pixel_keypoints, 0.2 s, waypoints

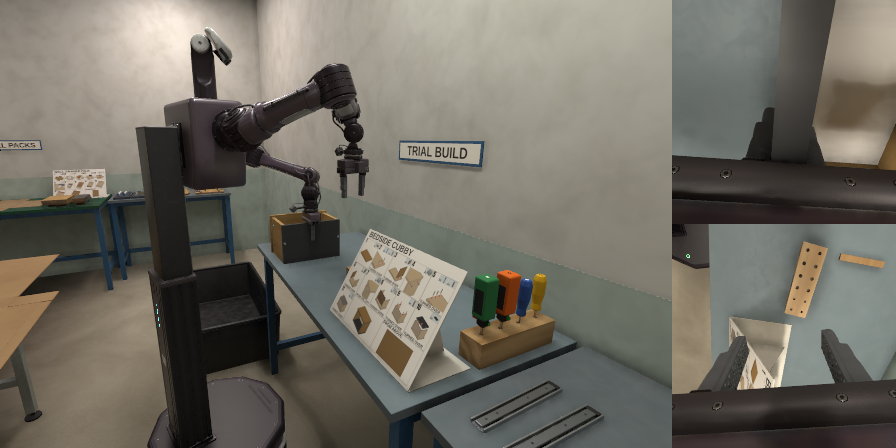R 60 -108 1217, 0 97 24, 77 -16 61, 70. L -113 62 1591, 1 97 24, -41 -21 89, 16. Base. Camera 556, 0 -97 -24

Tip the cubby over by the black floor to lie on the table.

R516402499506455499525451499 L474480497473516495475518504 B500500500
